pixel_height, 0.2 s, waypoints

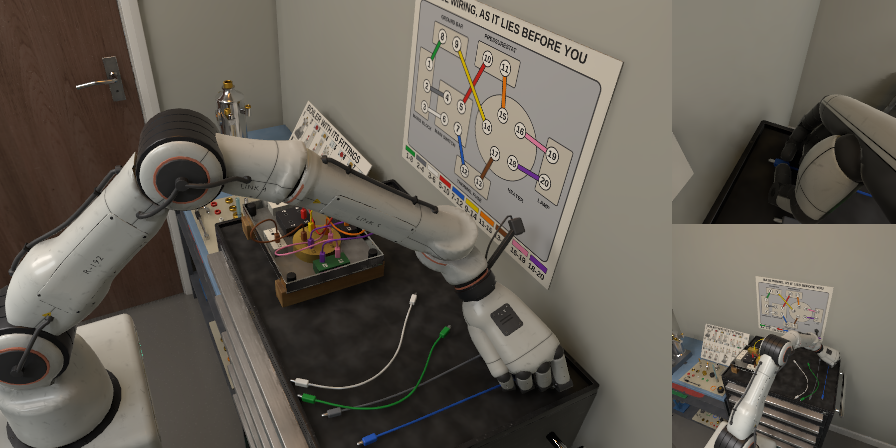R 343 743 577, 40 91 14, 39 -3 -92, 0, tips 25 53 153, 26 80 155, 9 61 95, -14 58 85, -30 58 77. Base. Camera 740, 0 60 80, 100 0 0

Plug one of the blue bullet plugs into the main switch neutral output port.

R539369000500500500501t500504499i501496499m500500496r500501496l500501497 B500500500
